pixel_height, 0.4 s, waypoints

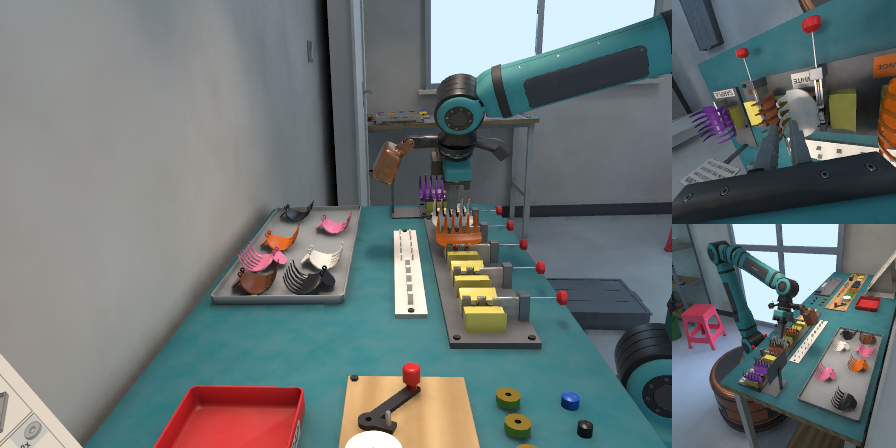R 221 275 1031, 4 88 47, -8 47 -88, 15. Camera 365, -2 29 96, 100 5 0

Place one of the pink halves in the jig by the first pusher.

R439180129493519502500
